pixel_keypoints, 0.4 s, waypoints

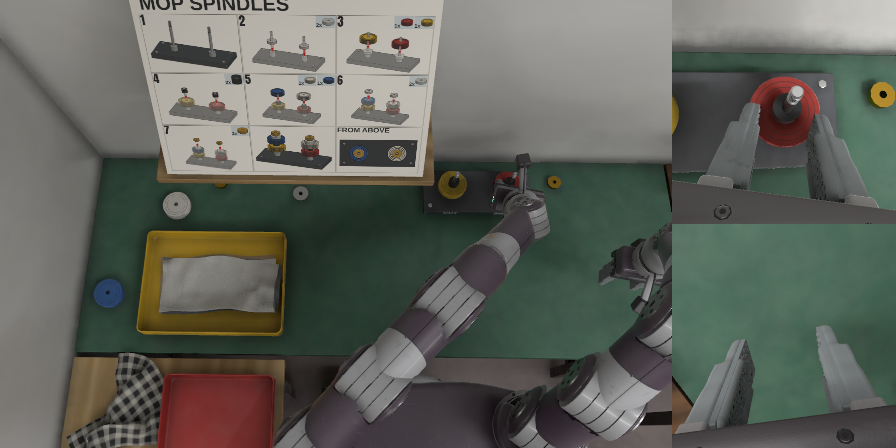R 550 107 1182, 0 33 94, -98 -18 7, 49. L 370 -75 1296, 12 -31 94, 98 18 -7, 38. Base. Camera 1287, -1 -32 -95

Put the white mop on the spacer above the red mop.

R810556500 L669497486674475488644467488 B500500500
